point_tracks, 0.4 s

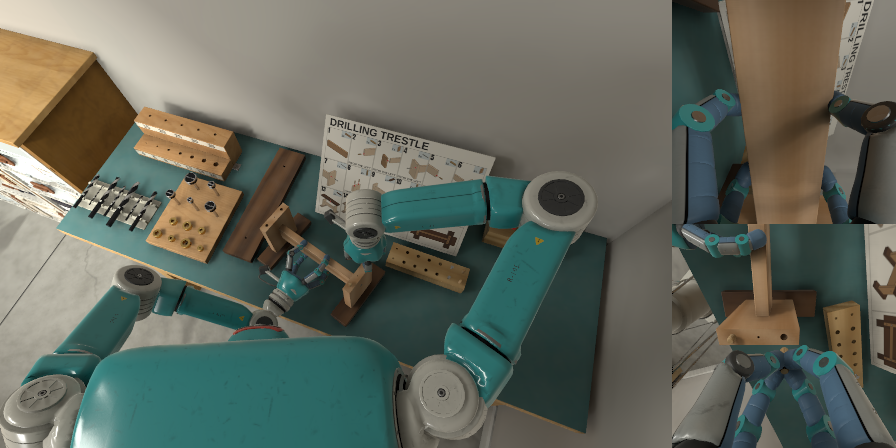R 64 76 861, 7 43 90, 99 -14 0, 1, tips 0 -7 122, 7 0 122, 0 8 123, -7 0 123. L -52 83 1006, 59 -73 34, -60 -68 -42, 78, tips 0 48 123, 44 0 123, 0 -43 122, -49 0 122. Base. Camera 1025, -7 -44 -90
0: (364.1, 235.7, 0.753)
1: (359.3, 258.3, 0.861)
2: (368.9, 256.9, 0.861)
3: (0.000, -0.007, 0.122)
4: (0.007, 0.000, 0.122)
5: (0.000, 0.008, 0.123)
6: (-0.007, 0.000, 0.123)
10: (285.7, 292.2, 0.966)
11: (303.0, 242.9, 0.985)
12: (326.6, 267.2, 1.027)
13: (0.000, 0.048, 0.123)
14: (0.044, 0.000, 0.123)
15: (0.000, -0.043, 0.122)
16: (-0.049, 0.000, 0.122)
base: (0.000, 0.000, 0.000)

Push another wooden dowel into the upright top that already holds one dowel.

0: (364.0, 237.3, 0.761)
1: (359.6, 259.4, 0.869)
2: (368.5, 258.1, 0.869)
3: (0.000, 0.014, 0.107)
4: (-0.020, 0.000, 0.101)
5: (0.000, -0.022, 0.098)
6: (0.022, 0.000, 0.099)
10: (285.7, 292.2, 0.965)
11: (304.8, 244.8, 0.988)
12: (324.8, 265.3, 1.023)
13: (0.000, 0.004, 0.107)
14: (-0.016, -0.005, 0.087)
15: (0.008, 0.014, 0.084)
16: (0.005, -0.003, 0.096)
base: (0.000, 0.000, -0.001)
